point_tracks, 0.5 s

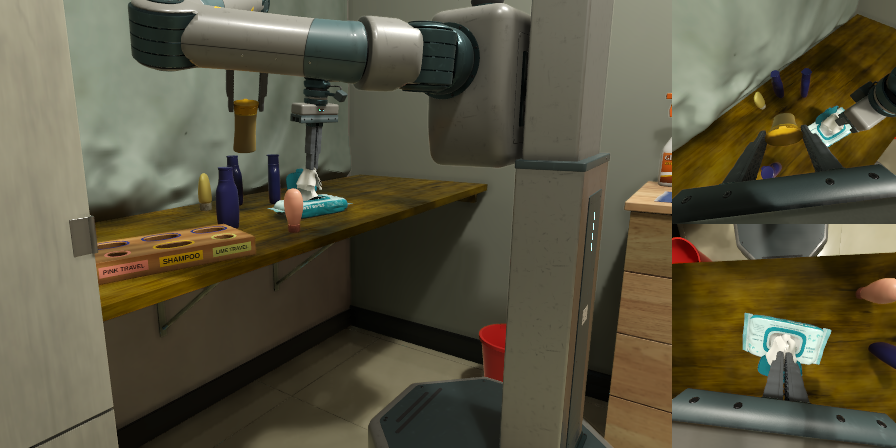R -67 -163 1374, -8 95 31, -74 16 -65, 4. L -223 -294 1233, -16 69 71, 95 -8 29, 63. Base. Camera 1025, -1 -98 -22
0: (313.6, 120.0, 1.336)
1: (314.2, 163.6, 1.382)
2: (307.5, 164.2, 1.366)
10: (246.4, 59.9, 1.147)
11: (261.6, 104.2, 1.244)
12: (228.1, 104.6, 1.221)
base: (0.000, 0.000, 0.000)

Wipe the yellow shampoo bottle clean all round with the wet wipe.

0: (310.9, 80.6, 1.351)
1: (313.2, 125.8, 1.373)
2: (304.7, 125.1, 1.361)
10: (247.1, 59.6, 1.148)
11: (260.2, 103.8, 1.244)
12: (231.1, 104.1, 1.223)
